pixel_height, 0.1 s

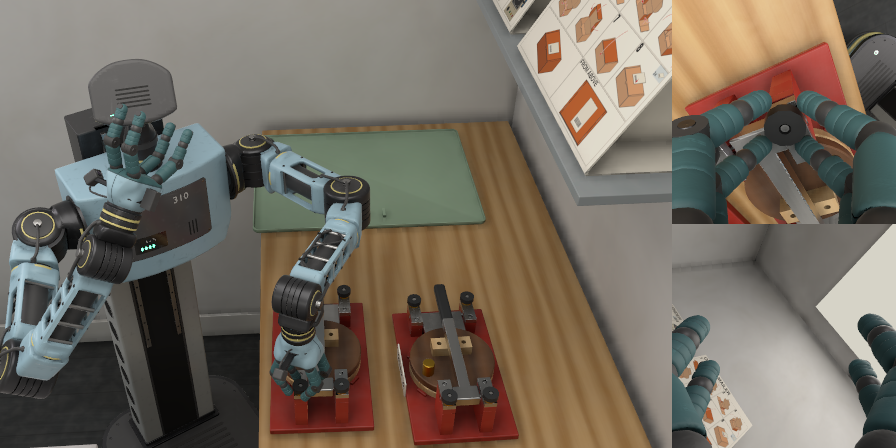R -281 655 1060, 36 -75 55, -42 -66 -62, 99, tips 19 -58 131, 19 58 131, -19 58 131, -19 -58 131. L -70 1161 976, 0 100 0, -92 0 38, 16, tips 19 16 131, 19 -16 131, -19 -17 131, -19 16 131. Base. Camera 1282, 0 63 78, 100 0 0

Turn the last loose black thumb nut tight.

R154125627500500500501t500500500i500500500m500499500 L300383121500427500501t500501500i500500500m500500500r500500500 B500500500
